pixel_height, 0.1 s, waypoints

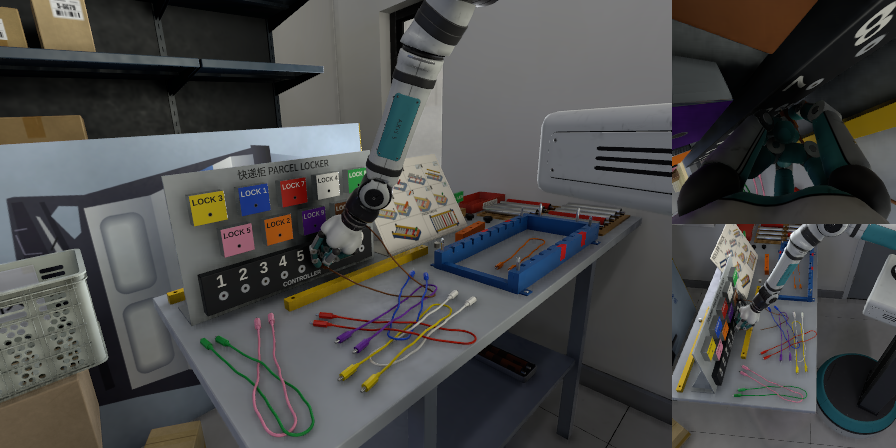R -58 324 823, -54 76 36, 36 59 -72, 23, tips 0 16 122, 13 5 145, -14 -20 77, 11 -15 99, -10 4 144. Base. Camera 386, -2 27 96, 100 7 0

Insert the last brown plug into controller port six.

R320261062501499500507t500512480i508497500m502503516r501498494l492497500 B500500500
